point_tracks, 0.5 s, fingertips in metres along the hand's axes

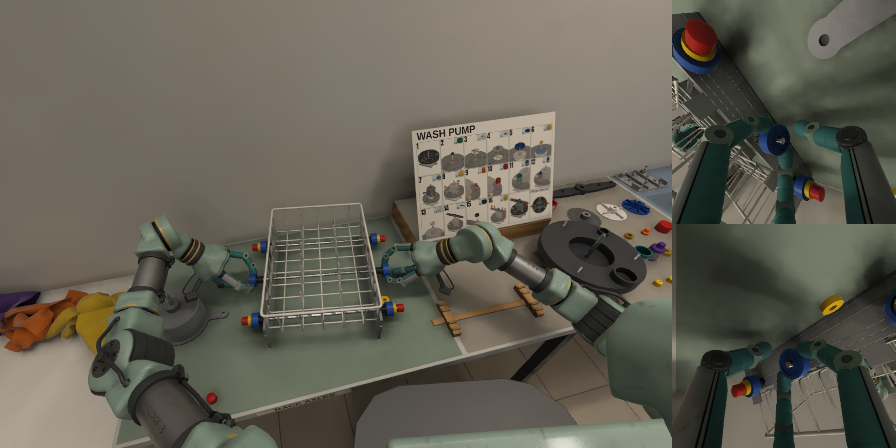R 147 122 840, -70 35 62, -71 -22 -67, 35, tips 0 -25 147, 22 13 147, -22 13 147. L -228 149 821, 64 52 57, -77 50 40, 31, tips 0 21 144, 22 -10 145, -23 -10 146. Base. Camera 1571, -2 -72 -69
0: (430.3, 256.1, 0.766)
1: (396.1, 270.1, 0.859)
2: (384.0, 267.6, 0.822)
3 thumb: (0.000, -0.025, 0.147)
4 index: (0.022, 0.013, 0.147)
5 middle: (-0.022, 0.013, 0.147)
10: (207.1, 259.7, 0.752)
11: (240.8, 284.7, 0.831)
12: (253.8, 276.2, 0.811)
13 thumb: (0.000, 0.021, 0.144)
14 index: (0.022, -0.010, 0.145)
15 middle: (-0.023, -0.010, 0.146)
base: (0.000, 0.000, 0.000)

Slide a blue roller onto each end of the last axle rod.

0: (430.0, 256.2, 0.766)
1: (394.2, 269.9, 0.854)
2: (385.4, 268.1, 0.827)
3 thumb: (0.000, -0.026, 0.147)
4 index: (0.012, 0.013, 0.143)
5 middle: (-0.011, 0.011, 0.143)
10: (207.2, 259.5, 0.753)
11: (242.7, 283.2, 0.829)
12: (251.9, 277.2, 0.814)
13 thumb: (0.000, 0.022, 0.144)
14 index: (0.016, -0.009, 0.144)
15 middle: (-0.016, -0.009, 0.144)
